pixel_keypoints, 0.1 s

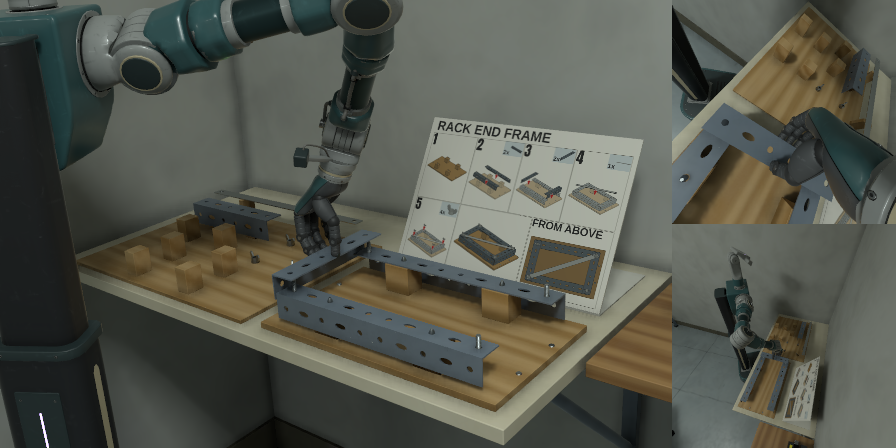R -21 48 1470, 24 97 8, -72 12 69, 33, tips 16 21 124, 21 69 126, 4 69 125, -13 69 121, -28 63 109. Base. Camera 633, -7 -94 -34

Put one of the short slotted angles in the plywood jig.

R474444498498542502482544496t502533489i499481494m501489497r500497499l500500500 B500500500
